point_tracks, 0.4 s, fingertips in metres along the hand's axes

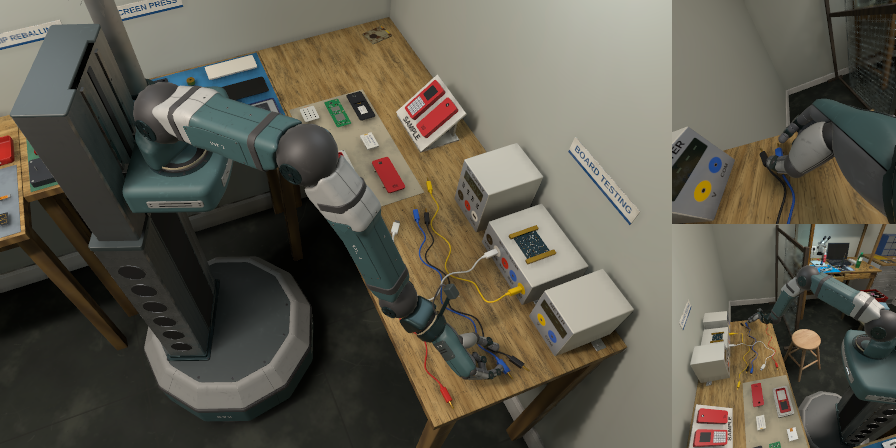R 318 267 1094, 88 13 45, 8 90 -42, 14, tips 15 26 124, 15 67 125, 6 43 74. Base. Camera 1908, -2 -56 -83
0: (447.0, 355.5, 1.040)
1: (492.9, 348.2, 1.102)
2: (496.4, 365.6, 1.087)
3 thumb: (0.015, 0.026, 0.124)
4 index: (0.015, 0.067, 0.125)
5 middle: (0.006, 0.043, 0.074)
base: (0.000, 0.000, 0.000)

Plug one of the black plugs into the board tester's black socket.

0: (457.2, 355.7, 1.037)
1: (499.0, 347.7, 1.106)
2: (502.9, 365.6, 1.092)
3 thumb: (0.015, 0.025, 0.124)
4 index: (0.015, 0.068, 0.125)
5 middle: (0.006, 0.043, 0.075)
